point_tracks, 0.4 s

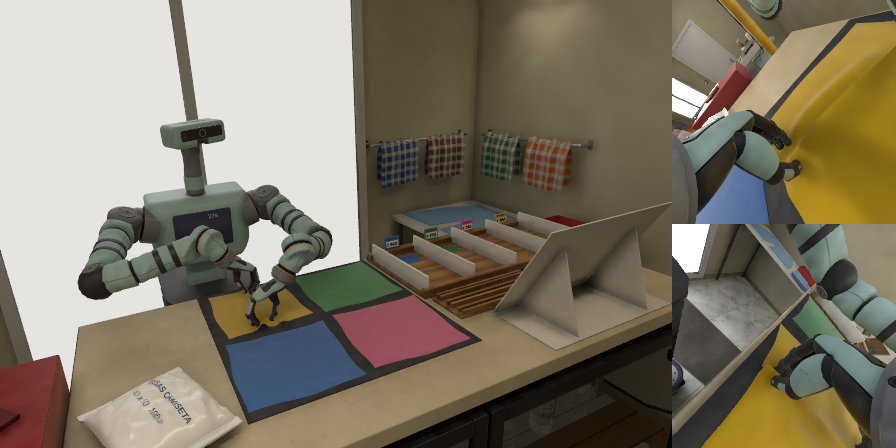R -263 195 1332, 5 95 31, 90 -17 40, 0, tips 13 35 103, 18 47 104, 4 47 105. L -182 246 1163, 3 95 30, 90 -16 40, 25, tips 13 -23 103, 17 -58 104, 4 -64 104. Base. Camera 589, -5 -95 -31
0: (241.4, 251.3, 1.295)
1: (242.5, 290.0, 1.328)
2: (249.2, 288.4, 1.336)
3: (0.013, 0.035, 0.103)
4: (0.018, 0.047, 0.104)
5: (0.004, 0.047, 0.105)
10: (260.5, 275.7, 1.127)
11: (272.8, 316.5, 1.172)
12: (255.9, 320.8, 1.154)
13: (0.013, -0.023, 0.103)
14: (0.017, -0.058, 0.104)
15: (0.004, -0.064, 0.104)
base: (0.000, 0.000, 0.000)

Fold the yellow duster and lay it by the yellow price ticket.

0: (241.5, 251.7, 1.295)
1: (242.7, 290.4, 1.328)
2: (249.3, 288.8, 1.336)
3: (0.014, 0.045, 0.098)
4: (0.017, 0.040, 0.102)
5: (0.003, 0.044, 0.103)
10: (260.7, 276.3, 1.127)
11: (275.3, 316.4, 1.175)
12: (253.3, 321.9, 1.151)
13: (0.012, -0.013, 0.105)
14: (0.017, -0.065, 0.105)
15: (0.004, -0.066, 0.106)
